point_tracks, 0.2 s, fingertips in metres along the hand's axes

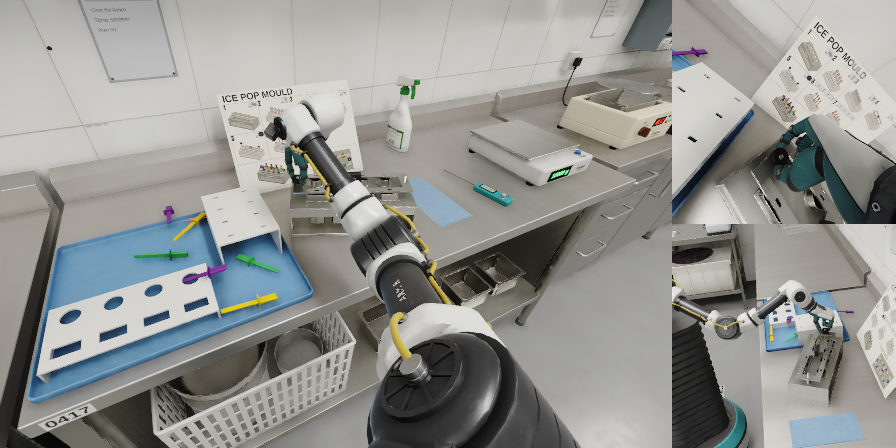R -96 -119 831, -2 78 62, -49 -55 67, 10, tips 11 30 124, 23 66 126, 7 44 63, -10 41 57, -22 41 52. Base. Head -57 38. Camera 1470, 3 -78 -63
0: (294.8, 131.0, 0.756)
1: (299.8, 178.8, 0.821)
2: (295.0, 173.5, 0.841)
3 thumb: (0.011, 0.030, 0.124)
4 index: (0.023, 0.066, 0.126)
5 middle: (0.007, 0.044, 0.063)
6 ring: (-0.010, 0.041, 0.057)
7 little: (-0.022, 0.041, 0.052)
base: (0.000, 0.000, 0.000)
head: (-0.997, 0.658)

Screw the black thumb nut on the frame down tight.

0: (295.4, 130.9, 0.755)
1: (298.8, 178.0, 0.823)
2: (296.8, 174.1, 0.837)
3 thumb: (0.021, 0.060, 0.112)
4 index: (0.021, 0.036, 0.113)
5 middle: (0.007, 0.045, 0.063)
7 little: (-0.022, 0.042, 0.051)
base: (0.000, 0.000, -0.001)
